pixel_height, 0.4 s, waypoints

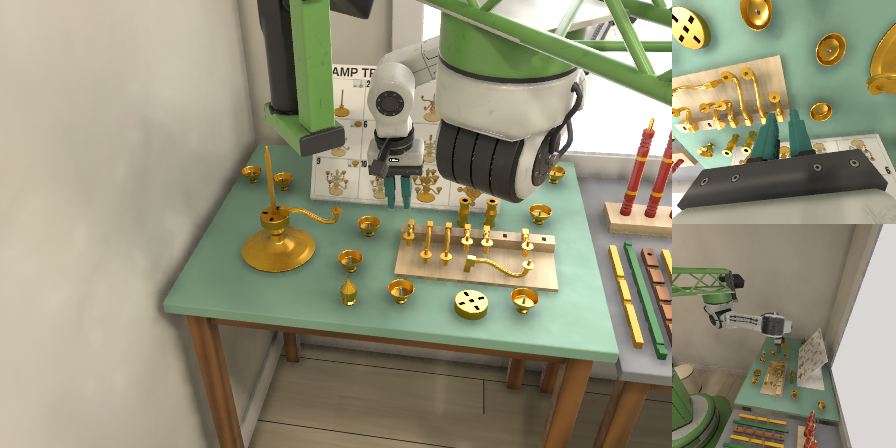R 93 634 945, 9 99 7, -98 7 20, 18. Base. Camera 765, -2 59 81, 100 4 0

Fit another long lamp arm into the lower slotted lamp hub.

R428220078496498508500 B500500500
